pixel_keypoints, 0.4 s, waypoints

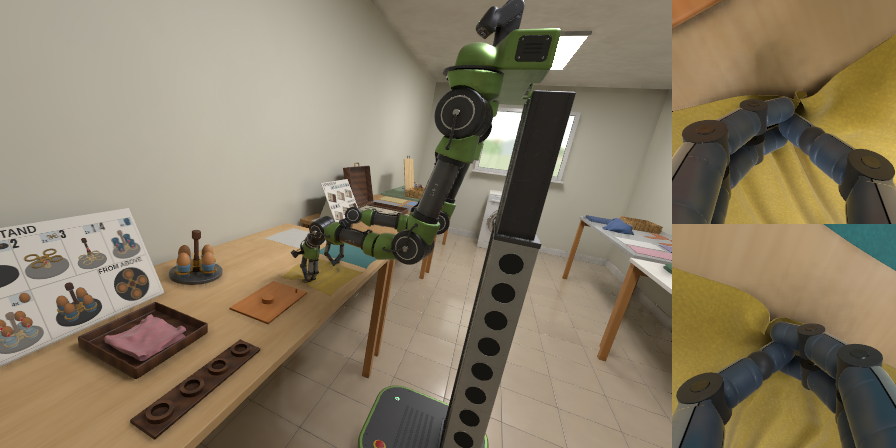R -11 172 1452, -9 96 26, 99 8 7, 0, tips 0 -1 143, 12 0 146, -12 1 146. L -111 213 1253, -9 97 24, -60 -25 76, 0, tips 0 5 145, 12 -2 146, -12 -3 147. Base. Camera 1381, 11 -96 -26

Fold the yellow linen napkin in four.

R499512498495550498499551498t500520488i500483490m500483491 L473531497470573498472576498t500476486i500518490m500521489 B500500500
